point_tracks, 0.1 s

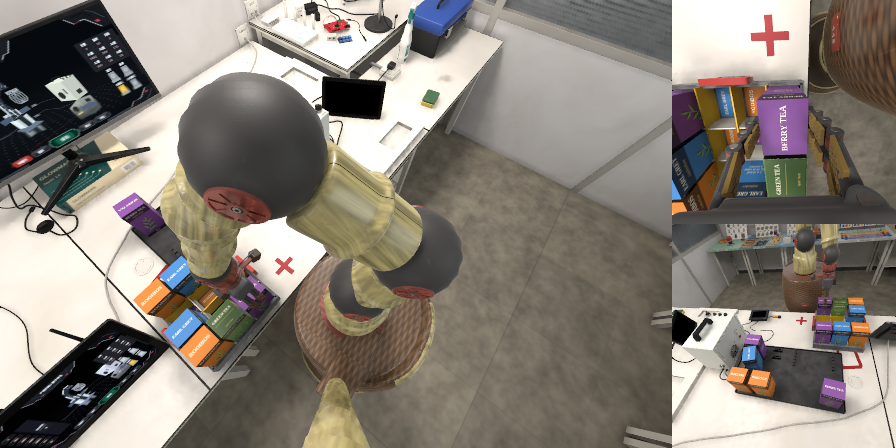R -258 208 799, -1 45 89, 79 55 -26, 63. Base. Camera 955, 0 -45 -89
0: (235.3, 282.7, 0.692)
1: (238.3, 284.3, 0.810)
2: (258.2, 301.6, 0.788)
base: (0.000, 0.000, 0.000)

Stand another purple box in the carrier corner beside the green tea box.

0: (235.5, 282.8, 0.692)
1: (237.2, 283.3, 0.812)
2: (259.7, 302.8, 0.787)
